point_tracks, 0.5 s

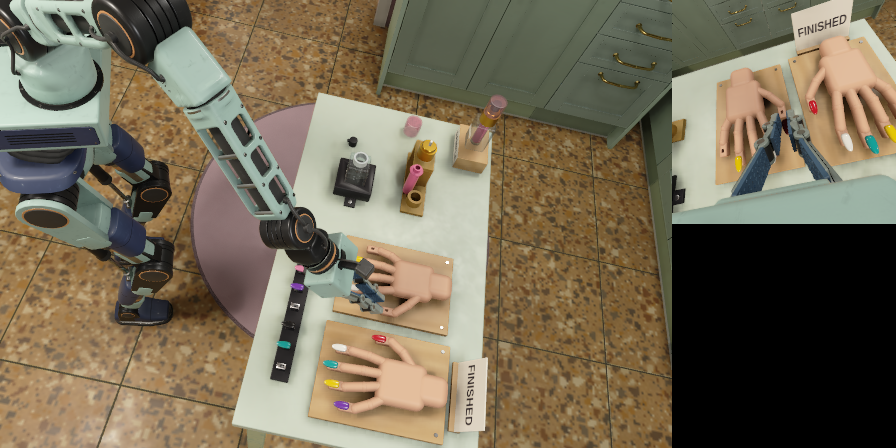R 72 148 1027, 52 50 69, -18 85 -49, 12. Camera 1021, 13 -47 -87
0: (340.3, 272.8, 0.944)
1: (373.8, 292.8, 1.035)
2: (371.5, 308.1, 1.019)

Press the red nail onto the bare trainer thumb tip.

0: (343.4, 274.7, 0.949)
1: (376.7, 296.9, 1.036)
2: (375.2, 306.6, 1.026)
